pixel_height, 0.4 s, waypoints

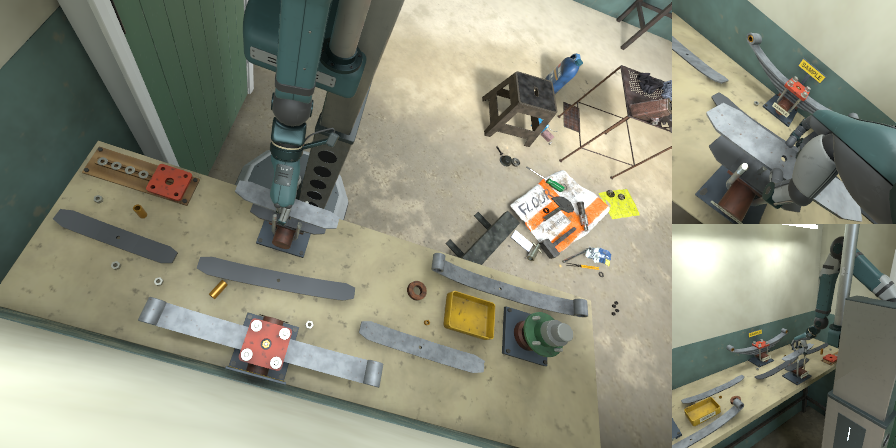R 40 711 324, 13 99 0, -22 3 -97, 24, tips 17 21 108, 16 75 109, 6 45 63. Base. Camera 866, 19 91 37, 98 -21 0

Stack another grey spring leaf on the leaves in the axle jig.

R290210128501499500485t500521490i504479489m500500500 B500500500
